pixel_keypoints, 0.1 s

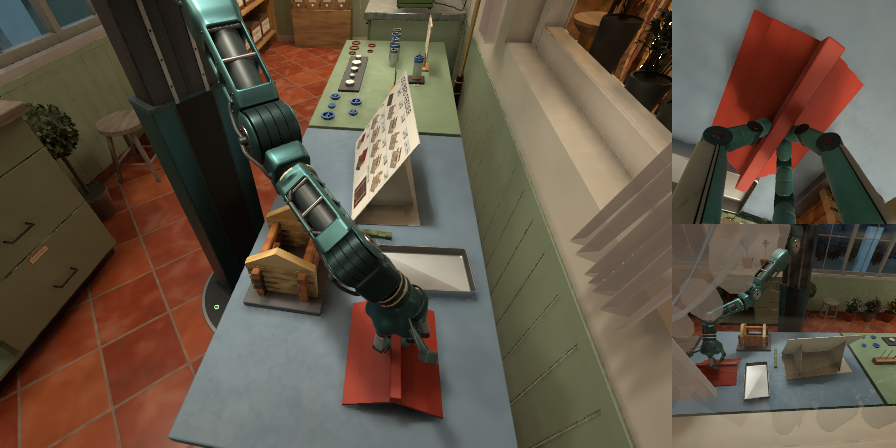R 101 215 617, 2 70 72, -99 -8 11, 12, tips 0 -26 153, 7 4 152, -8 5 150. Base. Camera 666, -3 -70 -71

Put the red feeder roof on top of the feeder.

R560611477559663481548661479t500511496i492494495m503498498 B500500500
